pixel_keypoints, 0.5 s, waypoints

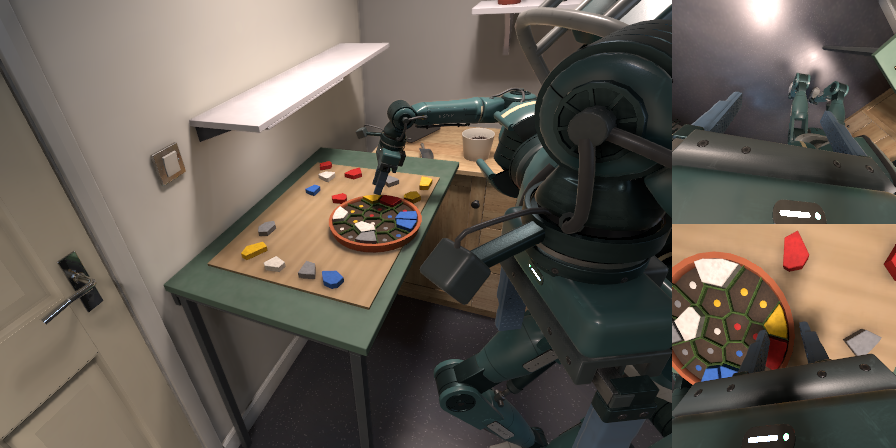R 117 -108 1142, -23 81 54, 1 -56 83, 43. L 155 115 306, 10 83 56, -6 -55 83, 110. Base. Camera 626, -10 -83 -55

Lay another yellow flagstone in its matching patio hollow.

R588360563589428550585406569 L742537500 B500500500
